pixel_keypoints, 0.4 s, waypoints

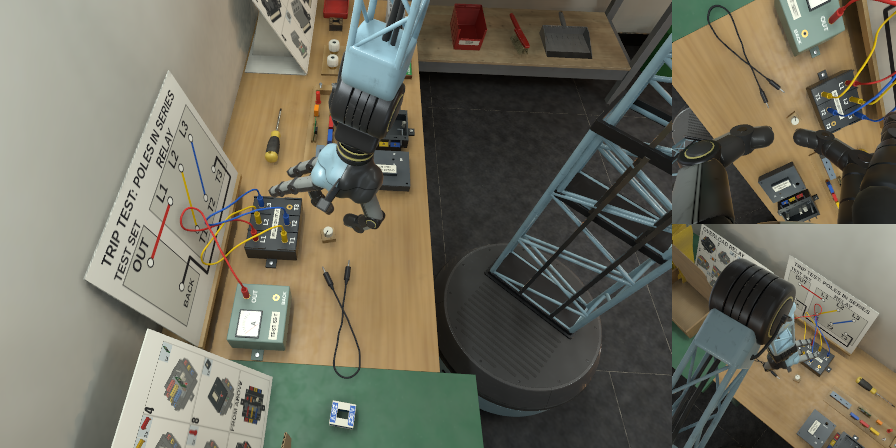R 4 -15 818, -14 56 82, -85 -49 18, 23, tips 0 -24 158, 30 125 157, 0 22 160, -30 124 157. Camera 872, 1 -53 -85

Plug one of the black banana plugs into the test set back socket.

R519519490521534521501525510t500500500i500501500m500500500r500500500
